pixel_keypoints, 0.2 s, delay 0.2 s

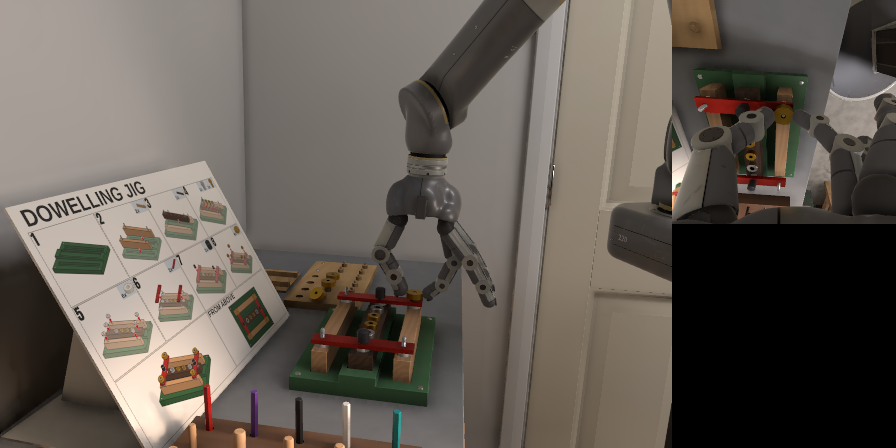R 126 96 897, -5 97 24, 98 10 -19, 22, tips 0 -24 176, 30 111 167, 0 21 178, -30 110 168. Base. Camera 1243, 2 -97 -23

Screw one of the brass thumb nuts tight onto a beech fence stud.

R585478501565591486592587514t500496500i500500500m500503500r500500500 B500500500
